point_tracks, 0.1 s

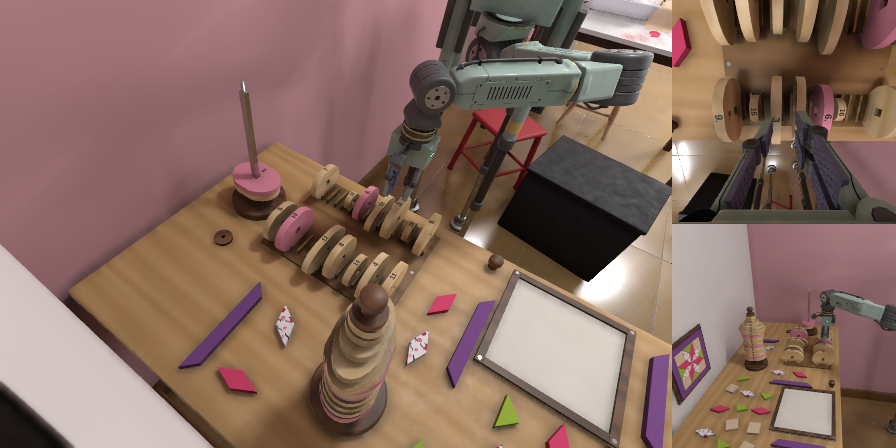R 141 -78 818, -10 65 75, -83 -48 30, 28. Base. Camera 695, 6 -65 -76
0: (412.1, 144.7, 0.728)
1: (407.6, 193.0, 0.811)
2: (388.6, 183.2, 0.826)
base: (0.000, 0.000, 0.000)

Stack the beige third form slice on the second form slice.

0: (412.5, 150.2, 0.732)
1: (410.4, 197.8, 0.814)
2: (391.4, 188.3, 0.831)
